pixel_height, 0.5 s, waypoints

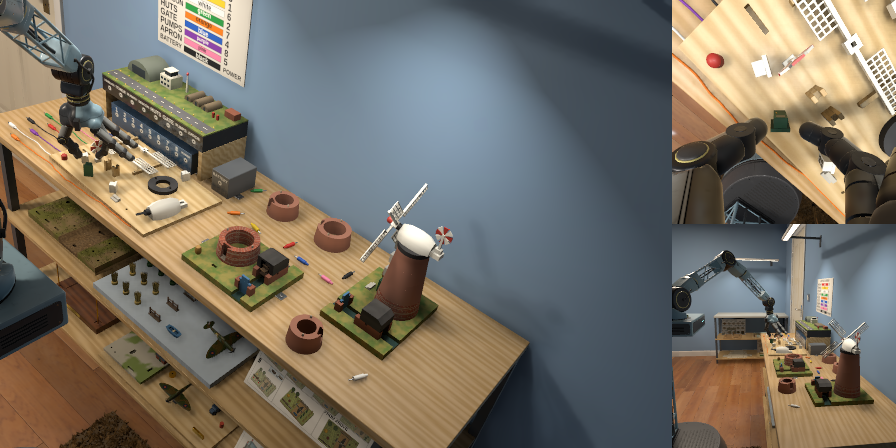R -551 1018 1578, 6 99 11, 99 -7 11, 34, tips 0 -30 176, 30 124 157, 0 27 178, -30 123 159. Base. Camera 1106, 11 58 80, 98 -18 0

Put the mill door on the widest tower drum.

R088160058501499500499t500500500i500501499m500500500r500502498 B500500500
